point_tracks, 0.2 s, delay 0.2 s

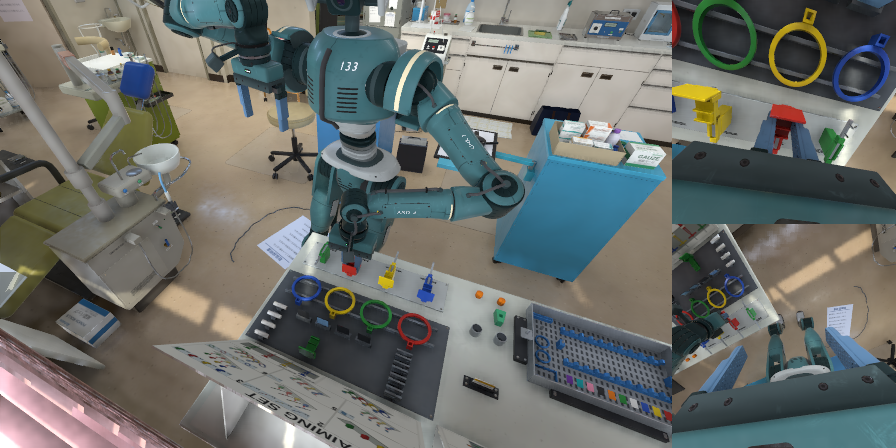R -163 -244 705, 0 73 69, -78 -43 46, 110. L 41 112 813, 0 73 69, -92 -26 28, 21. Base. Camera 1533, 0 -73 -69
0: (254.7, 60.0, 0.623)
1: (284.1, 124.9, 0.675)
2: (246.1, 109.7, 0.735)
10: (352.1, 233.2, 0.731)
11: (343.2, 262.8, 0.819)
12: (357.7, 267.4, 0.808)
base: (0.000, 0.000, 0.000)

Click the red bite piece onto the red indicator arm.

0: (254.6, 59.8, 0.622)
1: (284.1, 124.7, 0.675)
2: (246.0, 109.5, 0.734)
10: (352.2, 232.6, 0.729)
11: (346.9, 263.3, 0.814)
12: (354.0, 265.5, 0.809)
